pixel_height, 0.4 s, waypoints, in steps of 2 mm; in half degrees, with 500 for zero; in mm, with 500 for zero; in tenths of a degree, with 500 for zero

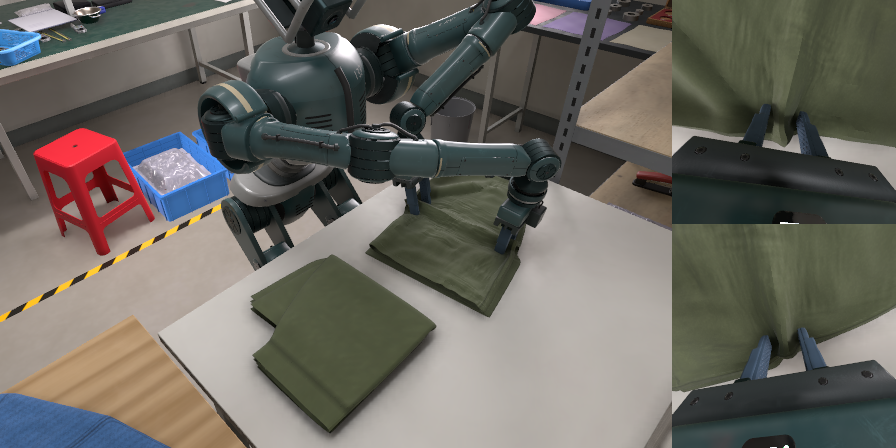R 324 708 790, -9 99 8, 64 0 77, 38. L 164 707 925, 17 98 -14, -65 1 -76, 37. Base. Camera 1525, -3 63 77, 100 4 0

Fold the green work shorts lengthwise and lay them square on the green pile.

R505242407500500501492 L420204408500501501492 B500500500
